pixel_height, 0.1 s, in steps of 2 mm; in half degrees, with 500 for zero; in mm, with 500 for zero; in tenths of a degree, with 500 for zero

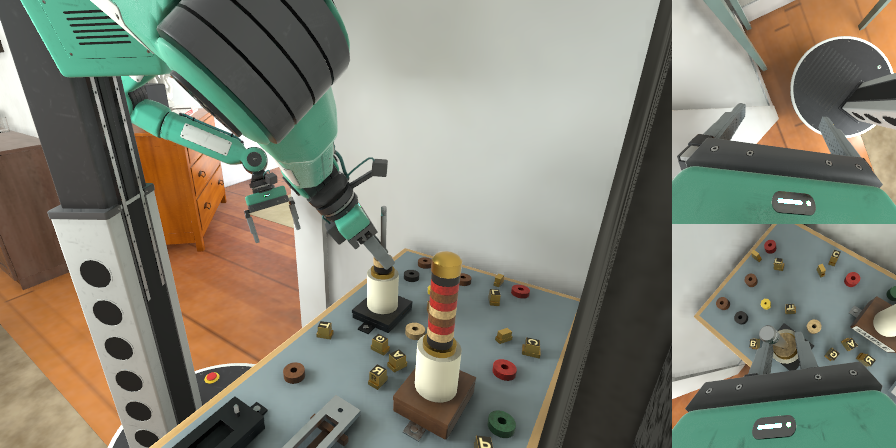R 74 346 639, 58 81 9, 16 -1 -99, 32. L -181 477 1035, 26 91 -31, -92 14 -37, 110. Base. Camera 1254, -1 40 91, 100 3 0

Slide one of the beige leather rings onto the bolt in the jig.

R382255453500500501468 L276231389 B500500500
